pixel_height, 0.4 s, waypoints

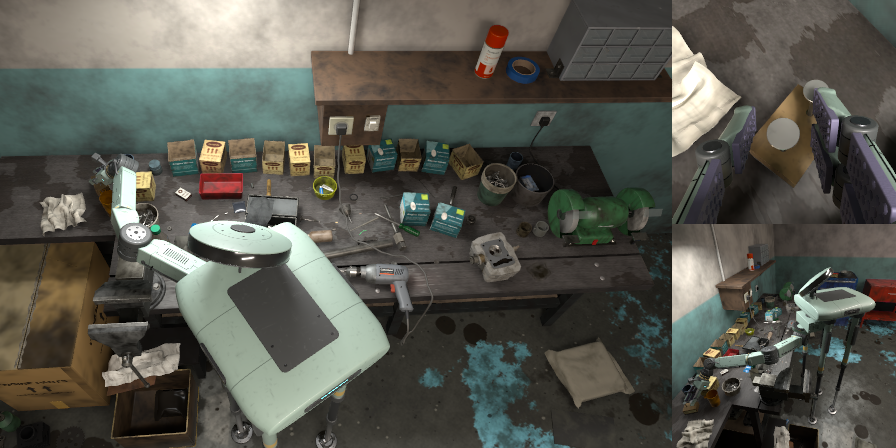R -796 1665 1297, -66 68 31, 43 0 90, 38. Base. Camera 1757, 6 83 56, 100 -7 0

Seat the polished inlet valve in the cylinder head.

R096176091500500500500 B500500500
